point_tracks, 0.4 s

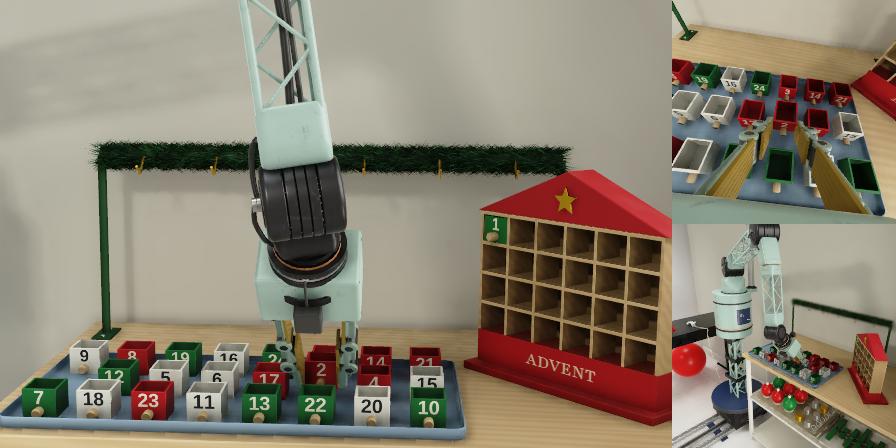R -20 188 1370, 5 64 77, 100 1 -7, 43. Base. Camera 448, 1 -99 -15
0: (313.8, 314.1, 1.278)
1: (295.5, 365.7, 1.372)
2: (343.3, 366.7, 1.368)
base: (0.000, 0.000, 0.000)

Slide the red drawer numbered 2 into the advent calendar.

0: (328.0, 259.2, 1.264)
1: (317.3, 314.3, 1.360)
2: (357.9, 315.7, 1.353)
